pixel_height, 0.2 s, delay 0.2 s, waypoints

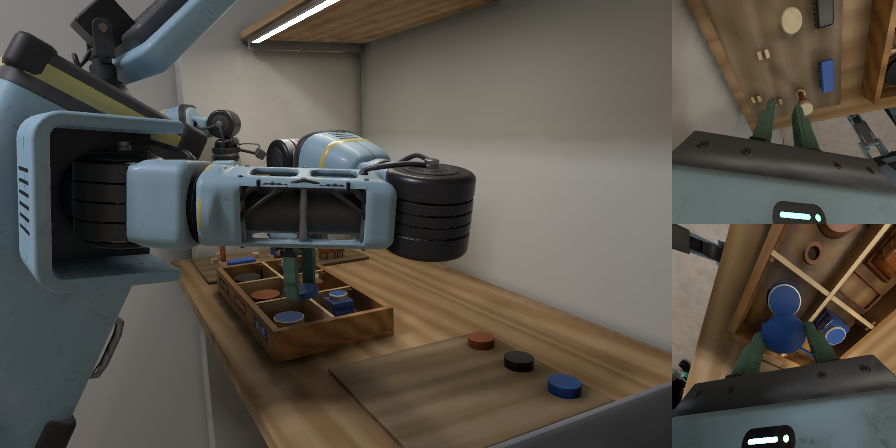R -67 266 820, 0 100 0, 34 1 94, 56. L -276 204 1299, -1 100 0, -3 0 -100, 24. Base. Camera 358, -1 19 98, 100 4 0

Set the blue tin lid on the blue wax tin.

R287292076500500500489 L229206154500500500500 B500500500
